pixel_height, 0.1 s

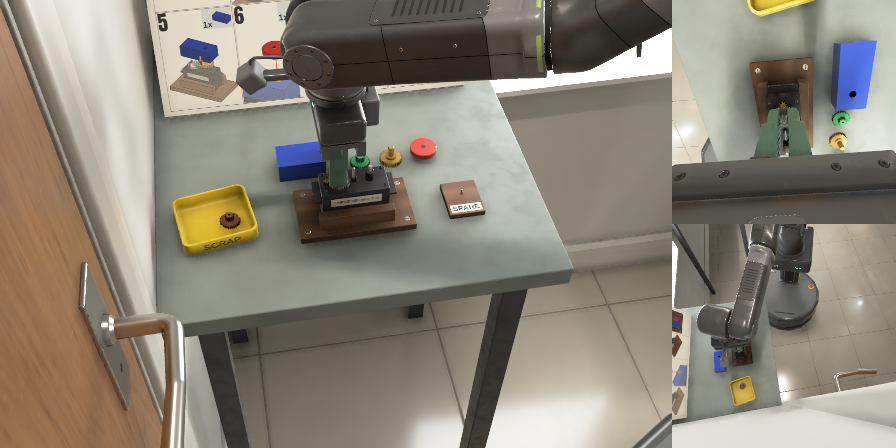R -11 664 661, 0 100 0, -16 0 99, 7. Camera 739, -1 75 66, 100 2 0

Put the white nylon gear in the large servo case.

R336170075500500500521
